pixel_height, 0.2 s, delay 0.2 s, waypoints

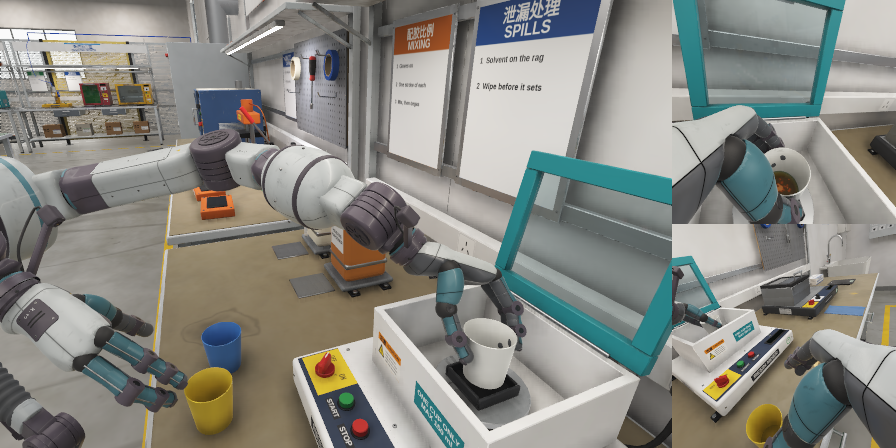R -252 355 402, 52 74 42, 63 0 -78, 119, tips 22 -14 152, 30 128 154, 6 130 155. L 221 360 429, 21 77 -61, -94 -1 -33, 59, tips 21 -17 153, 29 -96 155, 6 -96 155. Camera 521, 0 37 93, 100 0 0

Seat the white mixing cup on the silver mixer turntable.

R155354166500500500500t500500500i500501500m500500500 L487344156500500500485t501484499i500509499m500507499
